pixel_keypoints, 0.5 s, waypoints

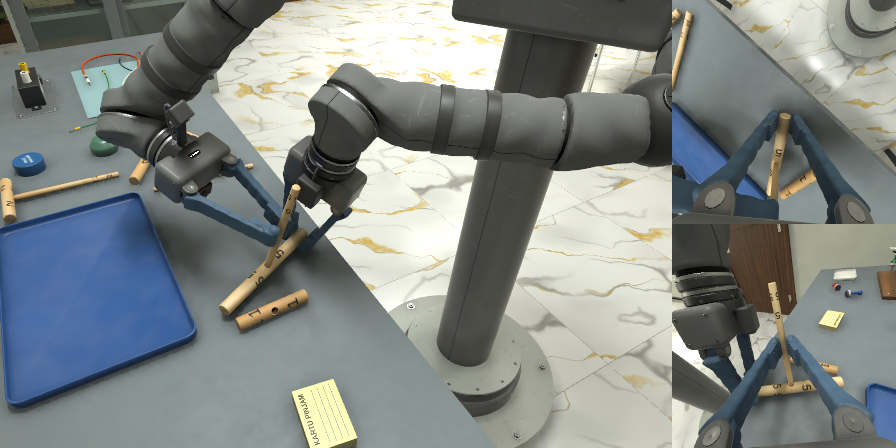R -78 6 649, 80 59 -16, -53 55 -64, 8. L -55 17 759, -30 59 75, 79 59 -15, 16. Camera 526, 1 -77 -64

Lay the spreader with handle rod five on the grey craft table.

R368425499444496497433512502 L485434496476525496451498498
